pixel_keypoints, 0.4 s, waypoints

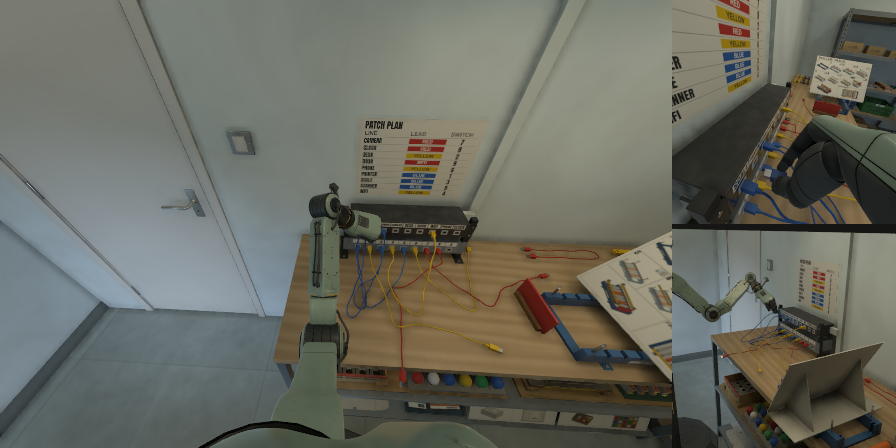R 104 31 842, 4 37 93, 99 8 -8, 1, tips 19 41 148, 22 69 150, 8 54 76, -14 52 67. Base. Head -43 41. Camera 782, 0 -75 -66

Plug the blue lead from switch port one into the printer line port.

R540499538535517532538517533t506534486i507465483m500500500r500500499 B500500500 E500500
